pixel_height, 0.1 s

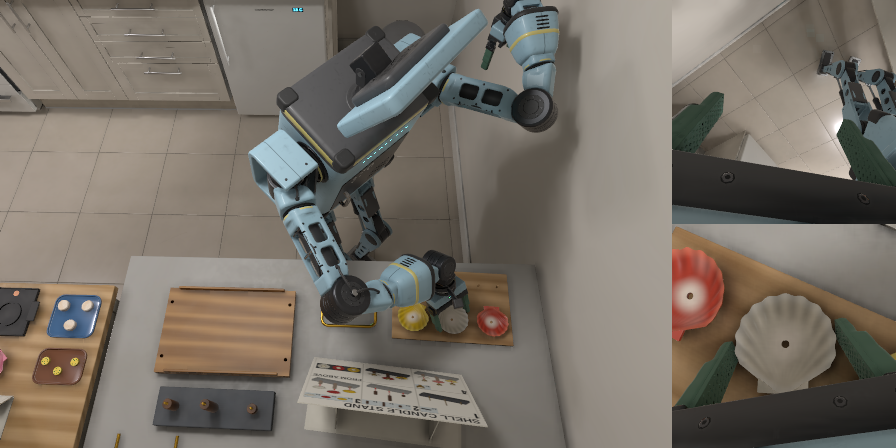R 313 1349 375, 30 84 -46, -83 -1 -56, 94. L 454 1004 1061, -1 100 1, -73 0 -68, 110. Base. Camera 1378, -2 89 45, 100 2 0

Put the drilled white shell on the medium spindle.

R451316029500500500492 B500500500
